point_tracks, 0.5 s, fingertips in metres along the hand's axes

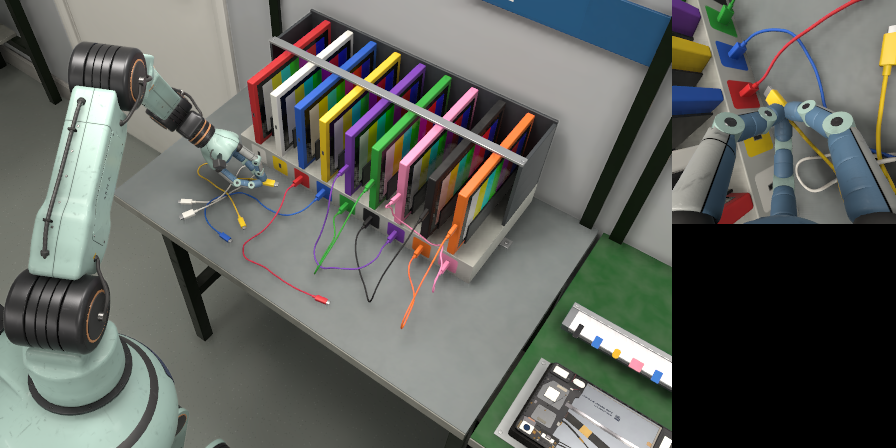R -175 -105 1541, 71 55 43, -67 34 66, 1, tips 0 -7 146, 8 4 147, -8 4 147. Base. Camera 1205, -1 -62 -79
0: (216.7, 145.2, 1.489)
1: (260.8, 175.2, 1.535)
2: (255.4, 178.7, 1.548)
3 thumb: (0.000, -0.007, 0.146)
4 index: (0.008, 0.004, 0.147)
5 middle: (-0.008, 0.004, 0.147)
base: (0.000, 0.000, 0.000)

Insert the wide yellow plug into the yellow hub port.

0: (211.9, 148.1, 1.493)
1: (259.8, 173.0, 1.531)
2: (255.0, 178.7, 1.541)
3 thumb: (0.000, -0.001, 0.143)
4 index: (0.000, 0.000, 0.142)
5 middle: (0.001, 0.000, 0.142)
